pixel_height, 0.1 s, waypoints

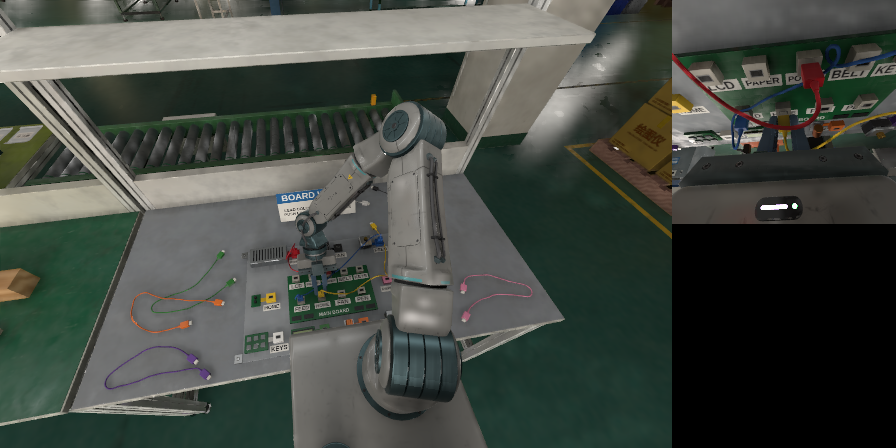R -48 750 322, 9 84 -53, 99 -1 16, 16. Base. Camera 802, 0 79 61, 100 0 0

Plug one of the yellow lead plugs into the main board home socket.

R320290041500500500484 B500500500
